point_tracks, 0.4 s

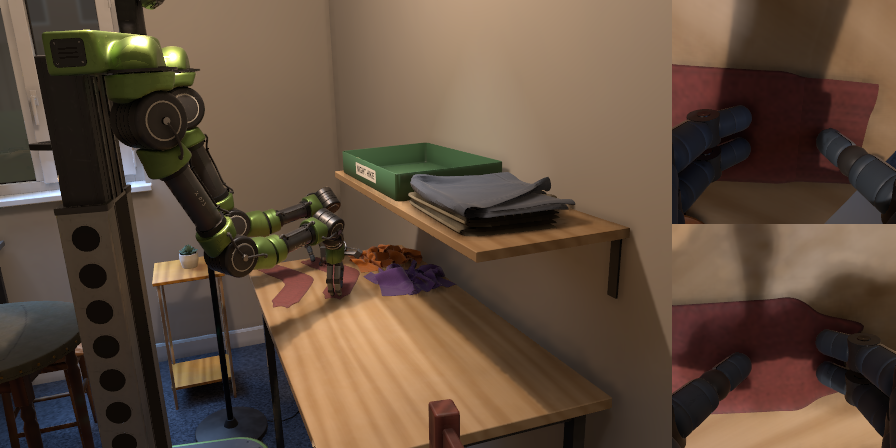R 6 197 1734, 6 96 27, -21 27 -94, 41, tips 0 -30 145, 12 29 146, -12 28 146. L -64 127 2001, 6 96 27, -66 -16 73, 42, tips 0 30 145, 12 -29 146, -12 -29 146. Base. Camera 670, -6 -96 -27
0: (334.3, 249.8, 1.702)
1: (338.9, 282.9, 1.763)
2: (334.7, 290.4, 1.705)
3: (0.000, -0.030, 0.145)
4: (0.012, 0.029, 0.146)
5: (-0.012, 0.028, 0.146)
10: (314.8, 226.3, 1.969)
11: (311.7, 256.7, 2.024)
12: (322.7, 260.4, 1.979)
13: (0.000, 0.030, 0.145)
14: (0.012, -0.029, 0.146)
15: (-0.012, -0.029, 0.146)
base: (0.000, 0.000, 0.000)

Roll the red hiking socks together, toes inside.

0: (334.6, 250.3, 1.705)
1: (338.8, 283.9, 1.761)
2: (335.2, 290.3, 1.713)
3: (0.000, -0.025, 0.145)
4: (0.012, 0.024, 0.146)
5: (-0.012, 0.025, 0.146)
10: (315.2, 227.5, 1.968)
11: (312.9, 258.2, 2.020)
12: (322.3, 261.3, 1.981)
13: (0.000, 0.025, 0.145)
14: (0.012, -0.025, 0.146)
15: (-0.012, -0.025, 0.146)
